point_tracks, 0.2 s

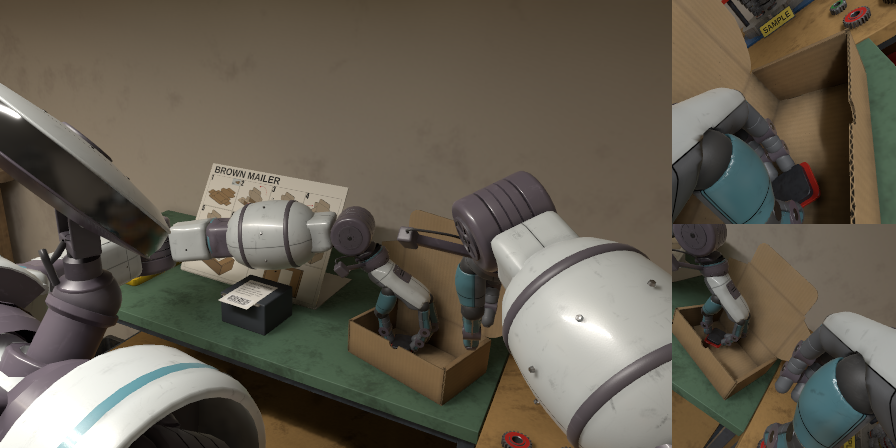R 194 140 760, 1 89 46, 34 -44 83, 36, tips 21 30 153, 30 86 155, 6 86 155. L 141 237 1122, 0 92 39, -96 -10 24, 32, tips 21 -29 153, 30 -81 154, 6 -81 154. Base. Camera 1470, 3 -94 -34
0: (483.4, 248.8, 0.705)
1: (470.8, 335.1, 0.737)
2: (476.1, 311.6, 0.784)
3: (0.021, 0.030, 0.153)
4: (0.030, 0.086, 0.155)
5: (0.006, 0.086, 0.155)
10: (406.2, 286.9, 1.075)
11: (390.8, 335.6, 1.129)
12: (415.9, 339.6, 1.116)
13: (0.021, -0.029, 0.153)
14: (0.030, -0.081, 0.154)
15: (0.006, -0.081, 0.154)
base: (0.000, 0.000, 0.000)

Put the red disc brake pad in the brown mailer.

0: (483.5, 248.9, 0.705)
1: (470.9, 335.2, 0.737)
2: (476.2, 311.7, 0.784)
10: (406.1, 290.8, 1.079)
11: (394.4, 339.8, 1.131)
12: (412.2, 342.6, 1.122)
13: (0.023, -0.053, 0.147)
14: (0.030, -0.067, 0.150)
15: (0.006, -0.073, 0.151)
